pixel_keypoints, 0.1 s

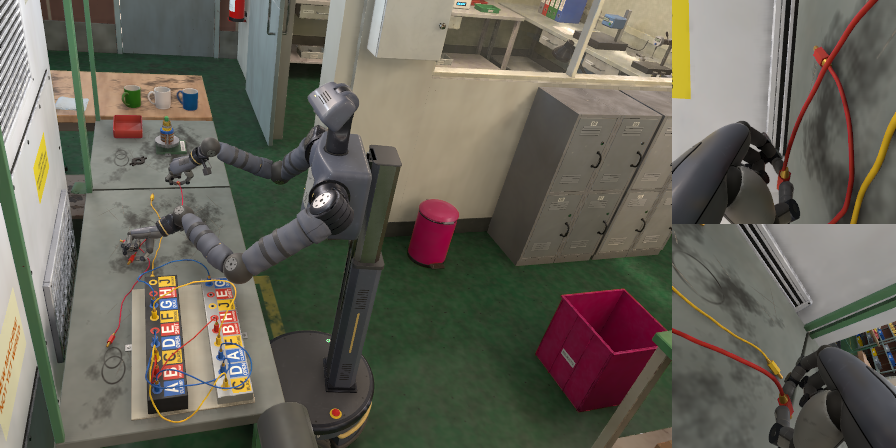R -617 -154 2180, -28 62 73, -93 0 -36, 2, tips 17 34 107, 19 57 108, 7 45 62, -10 44 56, -22 42 51. L -671 119 1825, -35 92 -17, 93 36 -1, 2, tips 18 -34 107, 18 -57 108, 6 -44 64, -10 -41 57, -22 -41 52. Base. Camera 1237, 14 -82 -55

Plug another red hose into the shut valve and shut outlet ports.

R351403480346438476344438478t501513492i502487491m500500500r500500500l500500500 L308486478297538488293536488t501488494i502512493m500500499r499499499l500500499 B500500500
